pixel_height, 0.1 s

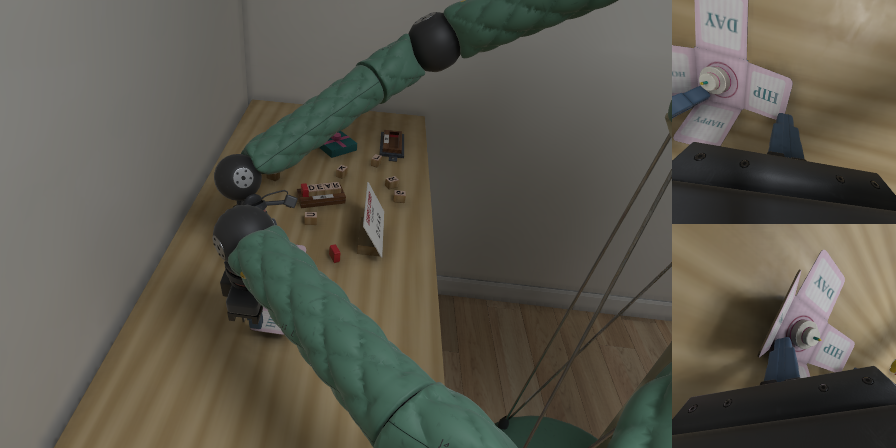R -91 702 695, 32 86 -40, 53 -51 -68, 0. L -101 664 553, 2 100 10, -13 10 -99, 0. Base. Camera 717, 3 63 78, 100 -5 0

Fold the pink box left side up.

R270279009501500501500 L255337028517500499501 B500500499
